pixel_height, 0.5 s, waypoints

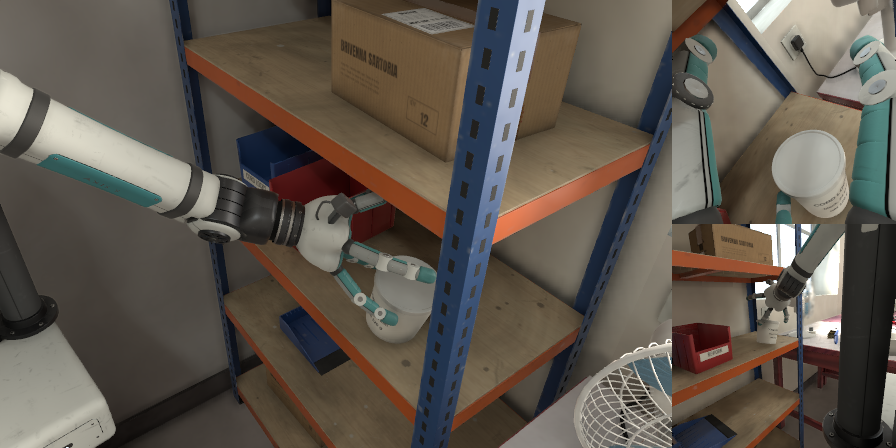R 97 443 574, 96 29 6, -29 96 -2, 158, tips 0 -97 143, 91 -30 143, 57 78 143, -57 78 143, -92 -30 143. Camera 947, 0 57 82, 100 -1 0

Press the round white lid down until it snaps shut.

R351248505499497521500t500498499i502499499m502502499r499502499l497499499
